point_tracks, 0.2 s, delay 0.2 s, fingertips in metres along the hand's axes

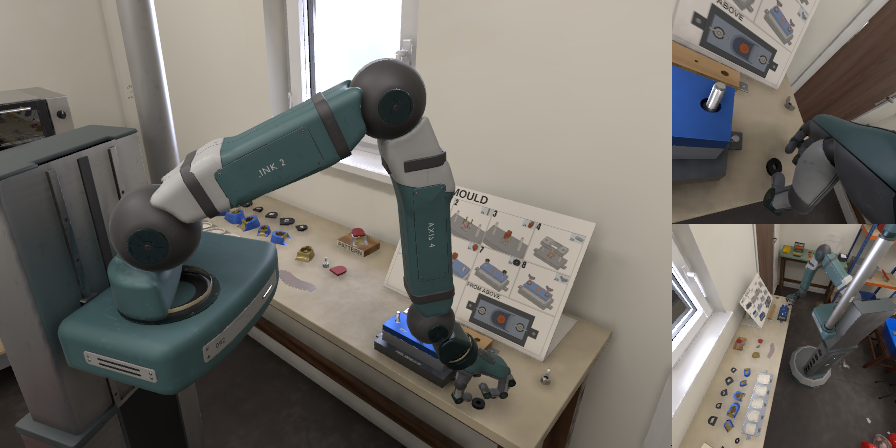R 264 324 870, 2 90 43, 99 -7 12, 20, tips 17 23 106, 17 72 107, 6 44 74. Base. Camera 682, -2 -90 -43
0: (487.3, 348.2, 0.819)
1: (469.0, 401.4, 0.868)
2: (489.9, 398.9, 0.872)
3 thumb: (0.017, 0.023, 0.106)
4 index: (0.017, 0.072, 0.107)
5 middle: (0.006, 0.044, 0.074)
base: (0.000, 0.000, 0.000)

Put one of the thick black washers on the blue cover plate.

0: (485.4, 356.4, 0.827)
1: (467.3, 408.5, 0.876)
2: (488.0, 405.9, 0.881)
5 middle: (0.006, 0.044, 0.075)
